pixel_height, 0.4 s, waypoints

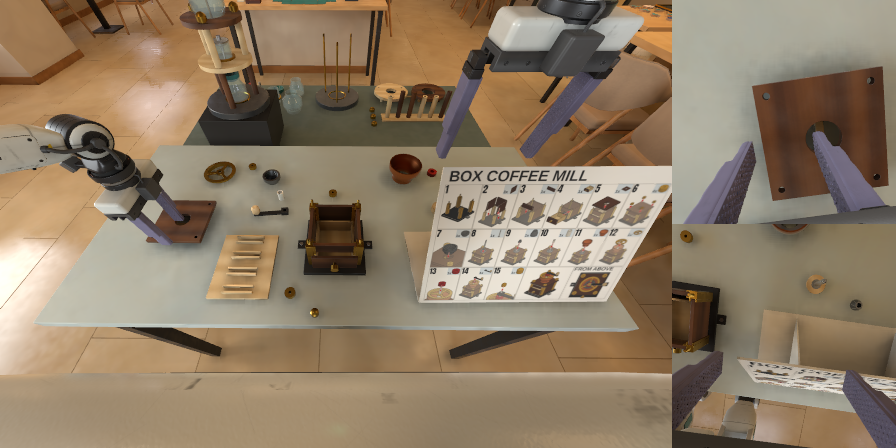R 240 236 319, 0 100 0, 100 0 0, 128. L -412 489 337, 0 100 0, 1 0 100, 62. Base. Head 0 54. Camera 539, 0 81 58, 100 0 0

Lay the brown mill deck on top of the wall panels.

R486147303 L174231032500500500460 B500500500
